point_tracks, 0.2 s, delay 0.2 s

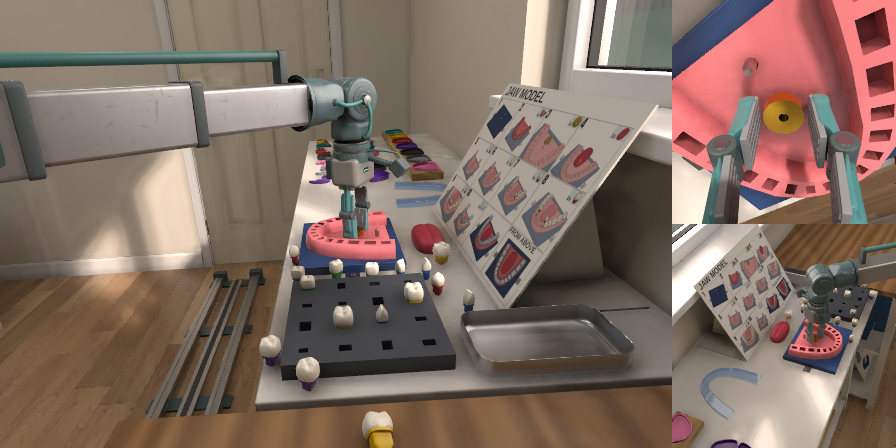R 37 5 807, 7 93 36, -51 34 -79, 34. Base. Camera 338, -6 -93 -36
0: (351.5, 161.8, 0.764)
1: (361.9, 220.6, 0.828)
2: (348.1, 230.7, 0.786)
base: (0.000, 0.000, 0.000)

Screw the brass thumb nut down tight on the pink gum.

0: (351.7, 161.8, 0.764)
1: (349.4, 221.0, 0.831)
2: (361.4, 230.3, 0.784)
